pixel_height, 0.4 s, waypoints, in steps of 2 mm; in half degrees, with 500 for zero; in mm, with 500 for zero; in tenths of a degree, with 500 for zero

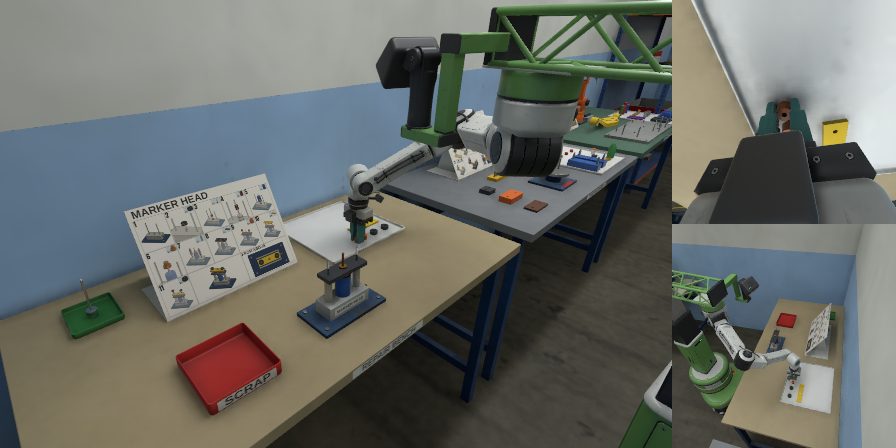R 74 664 1204, 0 100 0, -68 0 73, 19. Base. Camera 1484, 0 45 89, 100 0 0

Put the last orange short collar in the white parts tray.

R356237410500500500539 B500500500
